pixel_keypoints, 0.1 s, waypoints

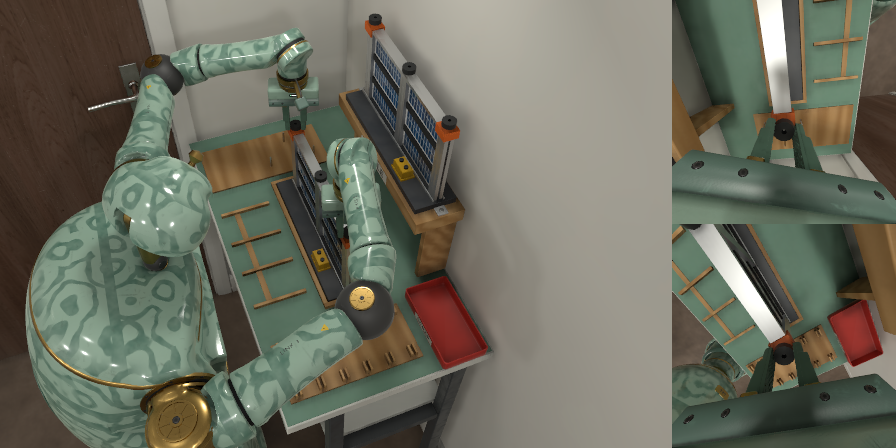R 28 13 1310, -1 61 79, 100 -4 4, 26. L -95 -234 1502, 0 62 79, -100 3 -3, 25. Base. Camera 1259, 1 -61 -79

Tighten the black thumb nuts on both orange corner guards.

R514451500507509500518508499 L456289499454350499463349499 B500500500
